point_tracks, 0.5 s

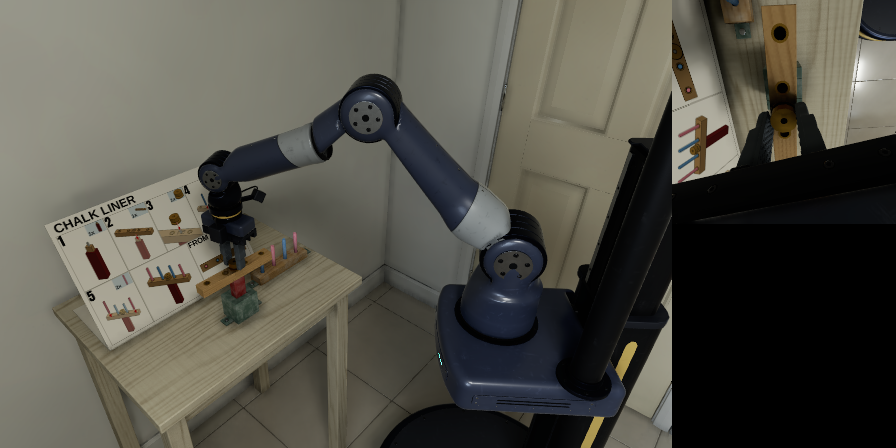R -228 84 1095, 1 84 54, 87 25 -41, 26. Base. Camera 813, 0 -84 -54
0: (226.2, 214.7, 1.030)
1: (225.3, 257.4, 1.105)
2: (241.4, 263.2, 1.085)
base: (0.000, 0.000, 0.000)

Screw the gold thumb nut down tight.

0: (226.2, 215.1, 1.030)
1: (235.3, 255.5, 1.111)
2: (231.3, 265.6, 1.080)
